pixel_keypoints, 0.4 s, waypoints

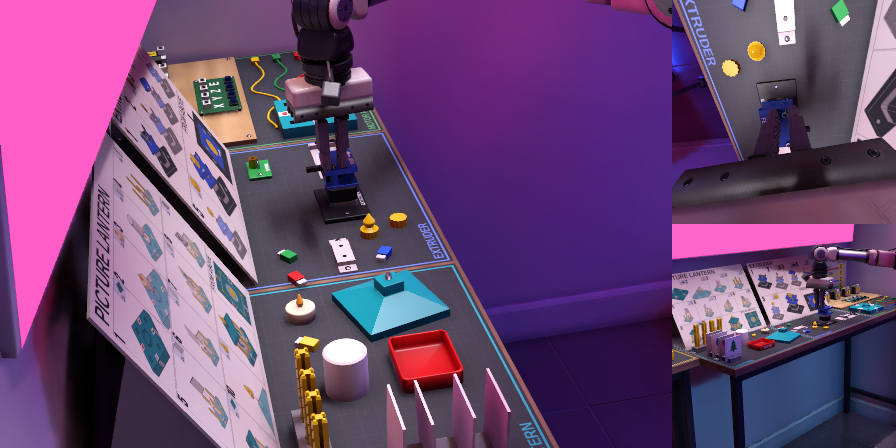R -3 -91 1566, 6 87 48, -96 19 -22, 13. Camera 763, -7 -87 -48

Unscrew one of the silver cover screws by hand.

R491283501506407492488399509
